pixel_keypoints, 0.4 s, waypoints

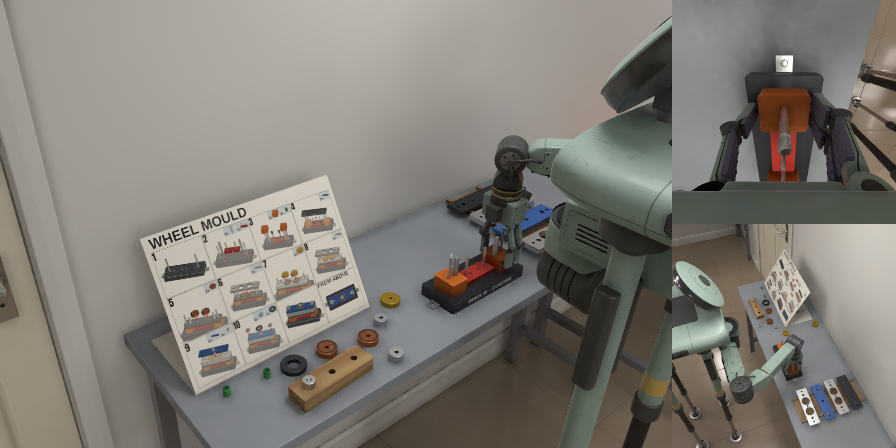R 376 66 1492, 0 87 50, 63 39 -68, 66. Base. Camera 865, 0 -86 -50

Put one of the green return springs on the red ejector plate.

R668459491646517491677539491 B500500500
